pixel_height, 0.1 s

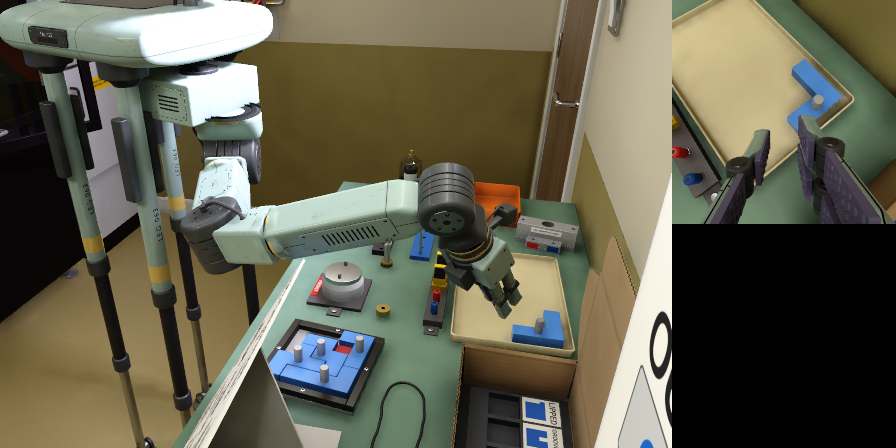R 241 499 715, 44 83 35, 60 1 -80, 24. Base. Camera 596, -1 46 89, 100 1 0

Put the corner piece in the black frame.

R528299088497493501500 B500500500
